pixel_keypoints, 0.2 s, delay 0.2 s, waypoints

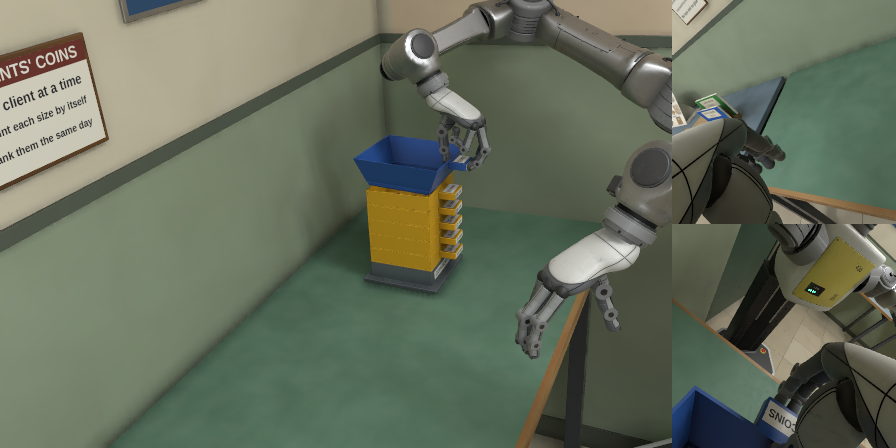R 249 -129 1424, -2 90 44, 88 22 -42, 34, tips 14 25 134, 26 75 135, 8 75 135, -11 46 60. L 308 140 942, 10 89 44, 97 -18 16, 104, tips 9 10 133, 25 -112 135, 6 -113 135, -11 -113 131. Base. Camera 807, -10 -89 -44

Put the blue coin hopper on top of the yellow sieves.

R625318499612402498630407502t505543482i497480494m499481493r500500501 L734537500772641500686670500 B500500500
